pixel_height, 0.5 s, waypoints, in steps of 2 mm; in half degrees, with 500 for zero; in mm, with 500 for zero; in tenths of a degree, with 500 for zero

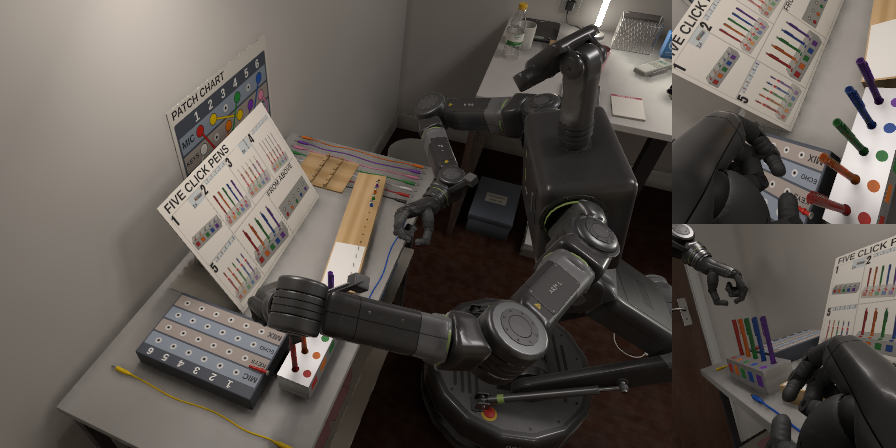R 177 840 787, -15 45 -88, -88 -47 -8, 4, tips 17 33 106, 18 61 108, 6 43 74, -10 40 66, -21 39 60. L -80 729 490, 0 100 -1, 44 -1 -90, 7, tips 17 -31 107, 18 -62 108, 6 -44 72, -10 -42 64, -22 -40 56. Base. Camera 1695, 0 70 71, 100 0 0

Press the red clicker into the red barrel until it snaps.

R411245427t500500500i500500500m500501500r500499500l500500500 L272325480494459501501t500500499i500499500m500501502r500501502l500500503 B500500500
